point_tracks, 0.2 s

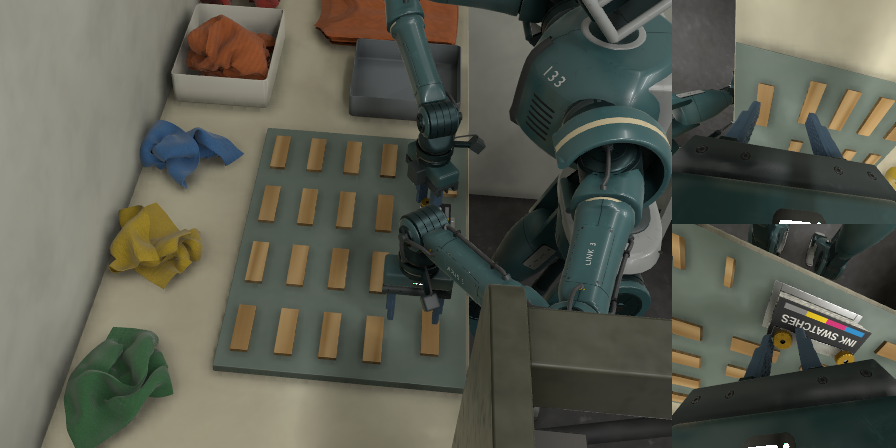R 177 -41 1757, -2 69 73, 47 64 -60, 32. L 130 151 1531, -2 69 72, -99 -9 6, 64. Base. Camera 1334, 2 -69 -72
0: (432.5, 155.9, 1.670)
1: (419.5, 193.5, 1.772)
2: (433.9, 210.5, 1.741)
10: (418.3, 265.6, 1.445)
11: (387.3, 310.1, 1.534)
12: (437.2, 314.9, 1.529)
base: (0.000, 0.000, 0.000)

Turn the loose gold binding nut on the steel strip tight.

0: (432.2, 156.1, 1.669)
1: (414.7, 196.9, 1.766)
2: (438.7, 207.0, 1.748)
10: (418.3, 265.8, 1.445)
11: (387.3, 310.3, 1.534)
12: (437.2, 315.0, 1.529)
